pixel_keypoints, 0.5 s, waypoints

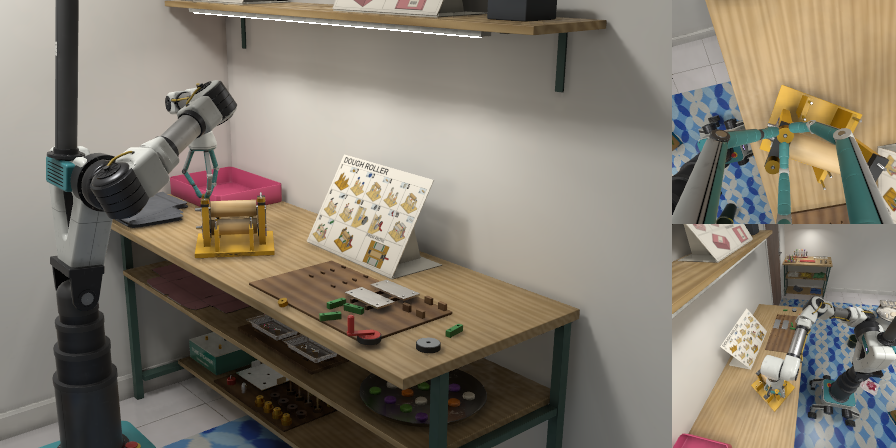R -404 -90 2665, 1 96 29, 100 2 -8, 18, tips 0 -15 198, 17 5 199, -11 7 199. Base. Camera 1663, -1 -96 -29

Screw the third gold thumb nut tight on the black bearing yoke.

R368397500362454501377454500t500498500i502501500m497501500 B500500500
